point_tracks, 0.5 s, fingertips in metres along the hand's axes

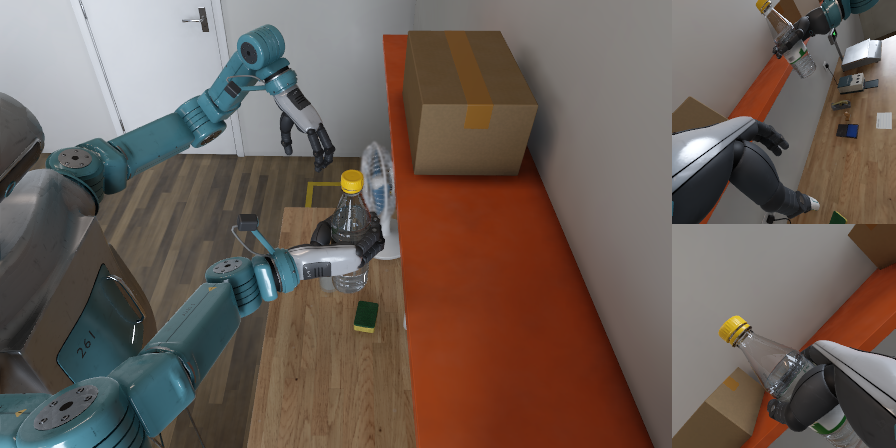R 40 -11 797, 46 -63 63, 89 33 -32, 18, tips 15 28 122, 21 62 123, 4 60 122. L -63 -136 1034, 1 73 68, -80 -41 45, 68, tips 15 -5 125, 24 -89 125, 7 -89 125. Camera 1324, -1 -73 -68
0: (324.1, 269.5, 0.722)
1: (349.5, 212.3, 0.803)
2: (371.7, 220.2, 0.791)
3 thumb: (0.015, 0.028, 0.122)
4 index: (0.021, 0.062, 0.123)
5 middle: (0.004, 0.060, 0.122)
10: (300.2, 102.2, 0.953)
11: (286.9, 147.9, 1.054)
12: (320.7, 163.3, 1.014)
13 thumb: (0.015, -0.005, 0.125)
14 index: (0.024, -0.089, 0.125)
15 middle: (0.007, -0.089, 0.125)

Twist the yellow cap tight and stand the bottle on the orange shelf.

0: (373.5, 257.3, 0.646)
1: (404.6, 197.1, 0.722)
2: (419.5, 202.7, 0.714)
3 thumb: (0.018, 0.041, 0.119)
4 index: (0.020, 0.052, 0.120)
10: (300.0, 102.3, 0.952)
11: (286.8, 148.0, 1.054)
12: (320.6, 163.3, 1.014)
15 middle: (0.006, -0.089, 0.125)
